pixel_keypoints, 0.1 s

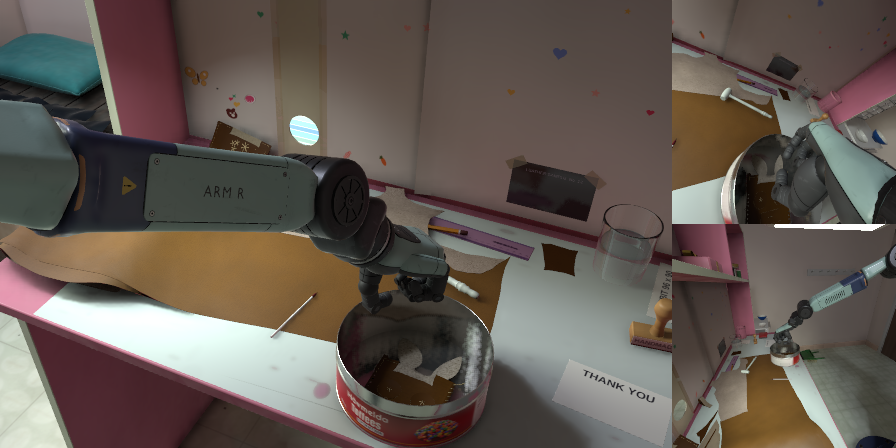R 72 92 807, 1 79 61, 84 -34 42, 7, tips 17 31 106, 18 63 108, 6 44 74, -10 40 66, -21 39 59. Camera 675, 0 -79 -61

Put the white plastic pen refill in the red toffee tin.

R543484514529610513554600510t500500500i500500500m500500500r500500500l501500499
